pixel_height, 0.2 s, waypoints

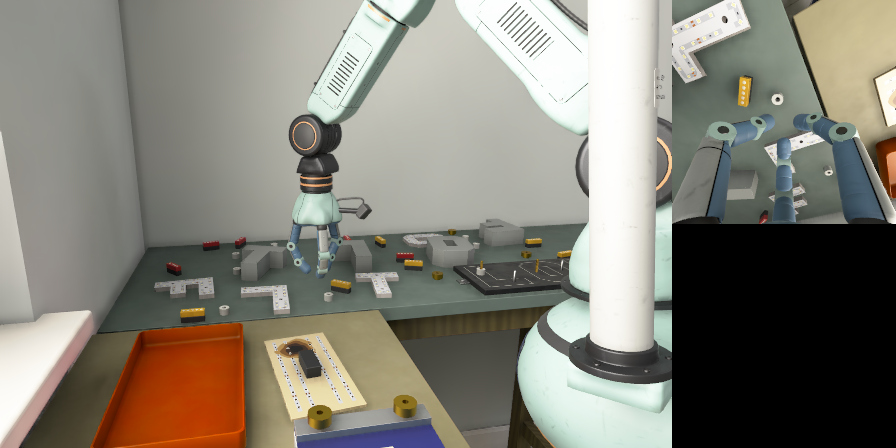R -35 311 863, 1 100 0, -70 0 -71, 26, tips 0 -21 147, 18 11 147, -19 11 147. Base. Camera 381, 0 25 97, 100 0 0

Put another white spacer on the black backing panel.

R289269070500500501499t500500500i500500500m500500500 B500500500
